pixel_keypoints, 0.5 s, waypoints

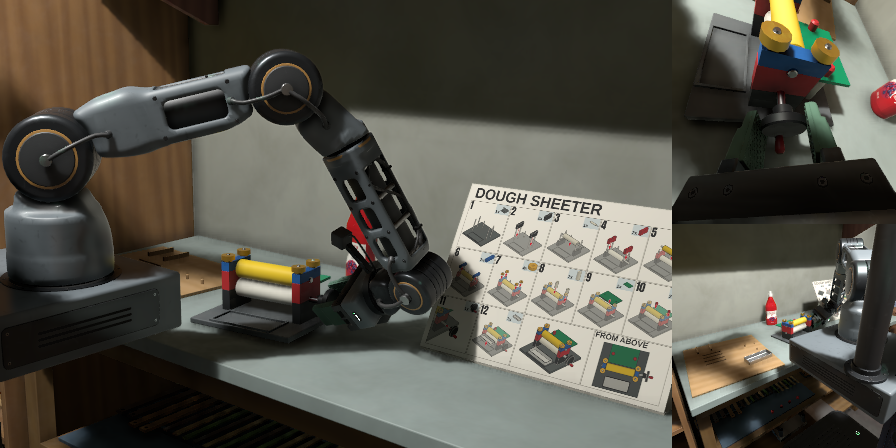R -5 124 1450, -67 21 71, 45 -64 61, 42. Base. Camera 483, 0 -98 -22

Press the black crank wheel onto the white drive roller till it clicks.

R544596504483631506498597502 B500500499
